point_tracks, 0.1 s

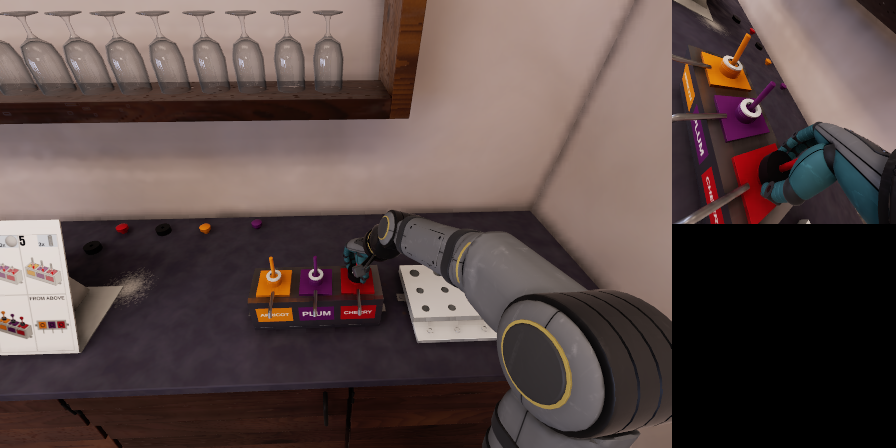R 47 107 697, 1 79 62, -49 -53 69, 38, tips 12 14 105, 18 64 106, 3 65 105. Base. Camera 662, 0 -78 -63
0: (357.8, 229.4, 0.623)
1: (362.8, 279.0, 0.678)
2: (349.0, 262.6, 0.717)
3: (0.012, 0.014, 0.105)
4: (0.018, 0.064, 0.106)
5: (0.003, 0.065, 0.105)
base: (0.000, 0.000, 0.000)

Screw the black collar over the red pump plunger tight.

0: (357.7, 229.5, 0.623)
1: (356.6, 277.6, 0.681)
2: (354.3, 263.5, 0.715)
3: (0.014, 0.028, 0.102)
4: (0.017, 0.055, 0.104)
5: (0.004, 0.060, 0.104)
